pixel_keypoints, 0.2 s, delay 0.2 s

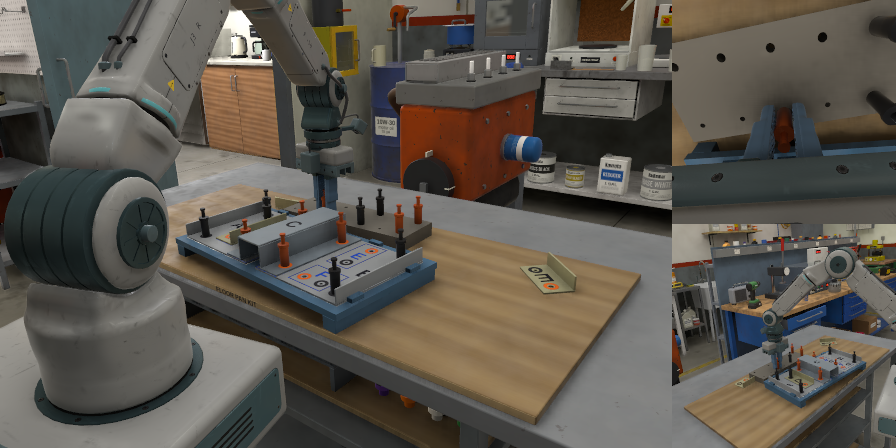R -18 -31 1070, 4 94 34, 69 22 -69, 16. Camera 1254, -5 -94 -35

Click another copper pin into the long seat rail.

R487371495485462491493465501
